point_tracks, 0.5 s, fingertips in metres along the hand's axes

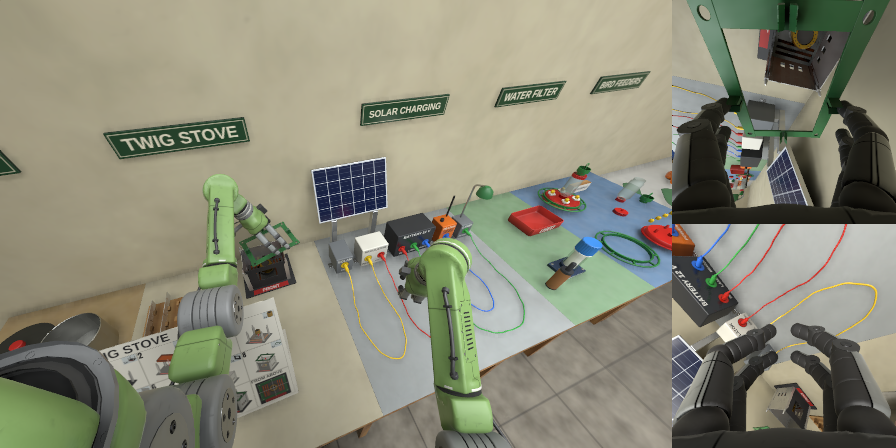R 206 170 692, 0 39 92, -25 89 -37, 15, tips 18 -16 146, 18 16 146, -18 15 147, -18 -16 147. L -216 41 827, 32 50 80, -58 -57 58, 117, tips 18 66 148, 18 -66 148, -18 -74 147, -18 74 147. Base. Camera 813, 0 -74 -67
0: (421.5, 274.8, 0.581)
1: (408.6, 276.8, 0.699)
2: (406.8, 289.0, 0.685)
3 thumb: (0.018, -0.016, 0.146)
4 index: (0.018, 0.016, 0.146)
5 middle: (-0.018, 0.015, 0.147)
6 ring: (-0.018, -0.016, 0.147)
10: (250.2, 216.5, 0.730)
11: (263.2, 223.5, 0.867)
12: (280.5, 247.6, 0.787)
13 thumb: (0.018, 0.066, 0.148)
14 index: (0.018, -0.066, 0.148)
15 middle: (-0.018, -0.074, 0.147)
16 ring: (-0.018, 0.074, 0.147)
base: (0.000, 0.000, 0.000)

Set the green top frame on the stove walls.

0: (421.2, 274.8, 0.581)
1: (408.4, 276.7, 0.699)
2: (406.6, 289.0, 0.685)
3 thumb: (0.018, -0.015, 0.146)
5 middle: (-0.018, 0.016, 0.147)
10: (239.2, 223.3, 0.782)
11: (258.8, 231.4, 0.911)
12: (264.5, 254.7, 0.828)
13 thumb: (0.018, 0.055, 0.150)
14 index: (0.018, -0.050, 0.151)
